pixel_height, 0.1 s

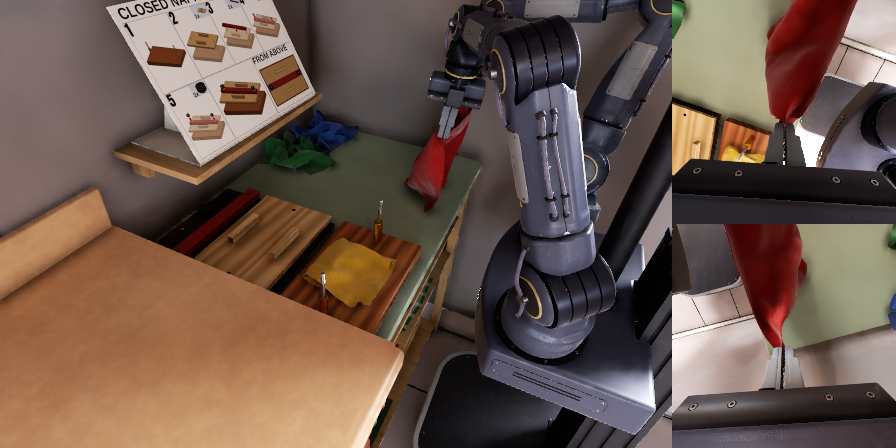R 350 436 1107, -6 99 11, -81 -11 58, 2. L 245 437 905, -9 100 4, 97 10 -24, 2. Base. Camera 680, 1 61 79, 100 -1 0

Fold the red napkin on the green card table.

R482086274500493497498 L457120274499510499498 B500500500
